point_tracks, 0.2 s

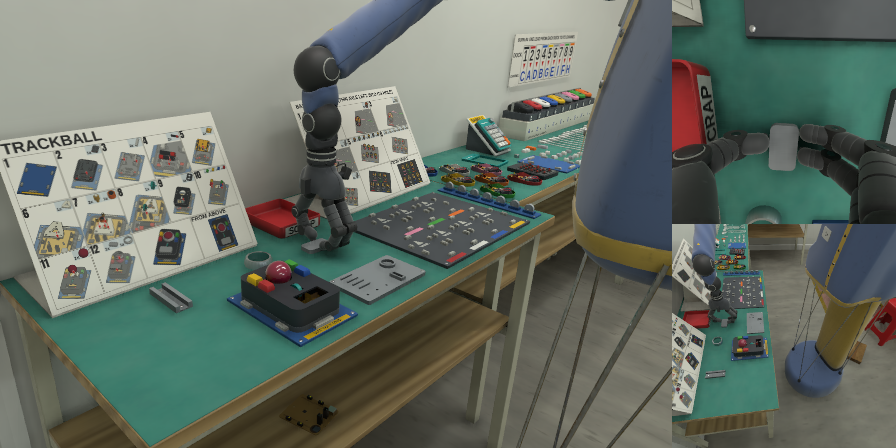R -33 40 1163, -2 92 38, 68 29 -67, 33, tips 0 -28 158, 15 27 160, -15 27 160. Camera 483, 3 -92 -38
0: (320.2, 188.8, 1.117)
1: (311.6, 238.0, 1.180)
2: (328.1, 245.8, 1.145)
3: (0.000, -0.028, 0.158)
4: (0.015, 0.027, 0.160)
5: (-0.015, 0.027, 0.160)

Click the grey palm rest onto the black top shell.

0: (320.2, 188.8, 1.117)
1: (312.9, 238.6, 1.178)
2: (326.8, 245.2, 1.148)
3: (0.000, -0.025, 0.159)
4: (0.015, 0.021, 0.160)
5: (-0.015, 0.022, 0.160)
